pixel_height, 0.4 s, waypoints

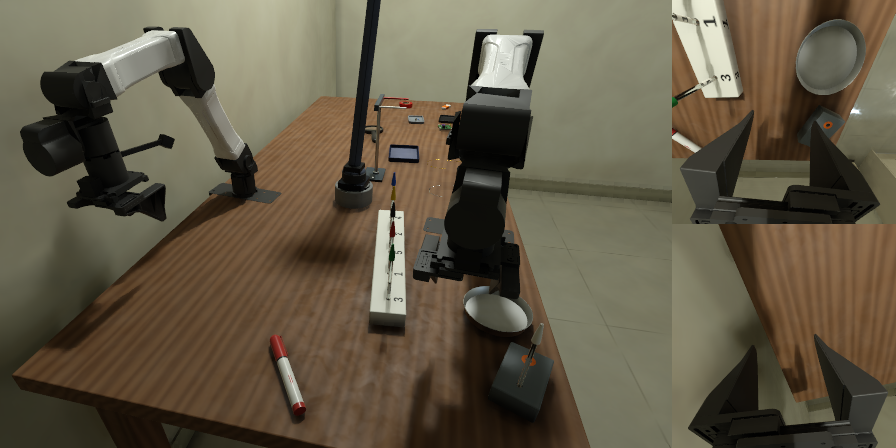R -371 366 652, 4 100 3, 95 -3 -32, 75. L 188 373 450, 2 100 -3, 94 -3 -35, 75. Camera 483, 0 52 86, 100 1 0

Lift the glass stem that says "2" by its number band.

R152211116500503497494
